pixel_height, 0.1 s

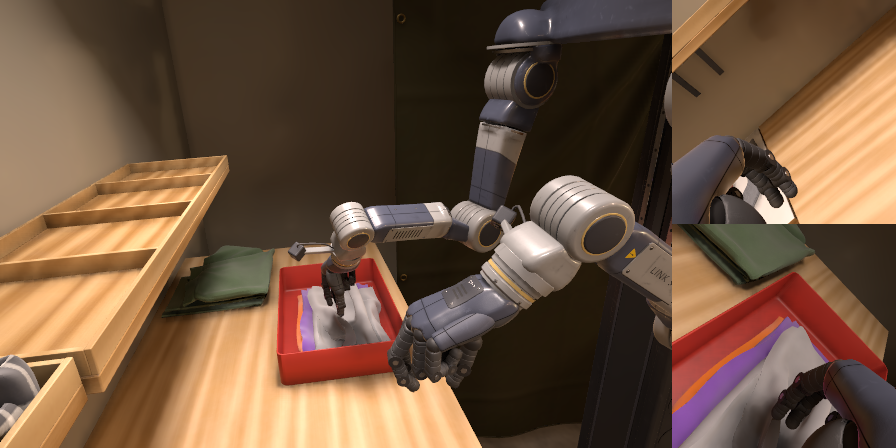R -30 484 786, 3 100 -7, -29 8 95, 37, tips 15 21 125, 24 72 125, 6 73 125, -10 40 66, -21 40 60. L 91 344 391, -11 99 0, 99 11 0, 32, tips 15 -23 124, 24 -70 125, 6 -70 125, -10 -41 66, -21 -39 59. Base. Camera 596, -2 35 94, 100 6 0

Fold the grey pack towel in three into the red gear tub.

R337304112500485500501t500500500i500500500m500500500r501500500l500500500 L432375252500500500501t500501500m500501500r500500500l500500500
